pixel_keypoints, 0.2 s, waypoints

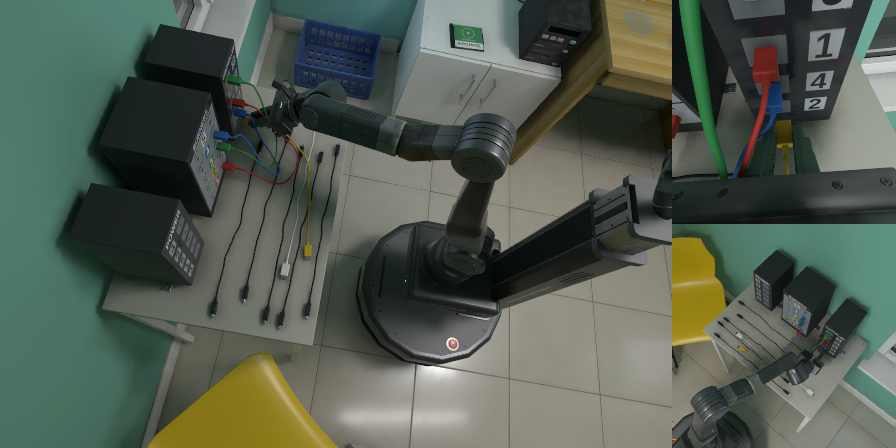R -211 -271 1067, -85 6 52, 16 -91 37, 17. Base. Camera 1754, 11 -36 -93

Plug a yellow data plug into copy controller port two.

R452332497415351500416342494 B501500500
